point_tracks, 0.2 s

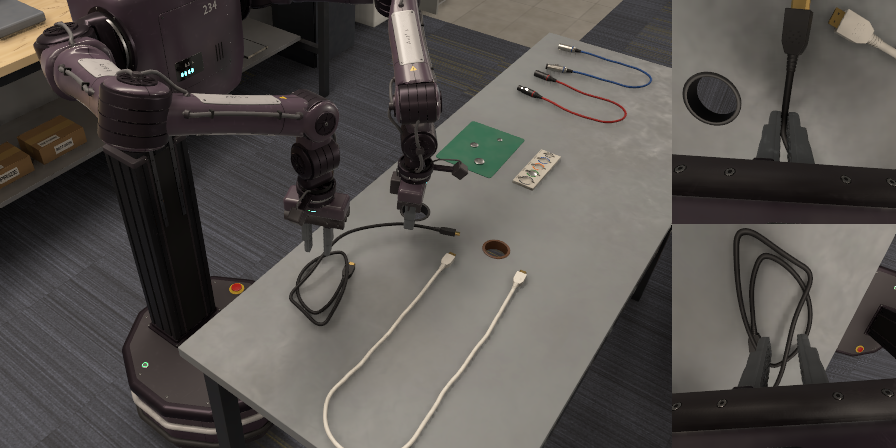R -34 42 1247, 0 75 66, -96 -17 20, 26. L 154 -6 1381, -1 75 66, -24 64 -73, 6. Base. Camera 956, 0 -75 -66
0: (315.6, 195.8, 1.168)
1: (328.9, 247.3, 1.243)
2: (305.4, 242.9, 1.252)
10: (413.6, 174.6, 1.301)
11: (407.6, 224.4, 1.371)
12: (409.6, 216.3, 1.391)
base: (0.000, 0.000, 0.000)

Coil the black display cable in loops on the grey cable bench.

0: (324.4, 188.1, 1.184)
1: (336.0, 241.0, 1.255)
2: (314.5, 233.6, 1.271)
10: (413.5, 174.4, 1.301)
11: (407.9, 223.2, 1.374)
12: (409.4, 217.1, 1.388)
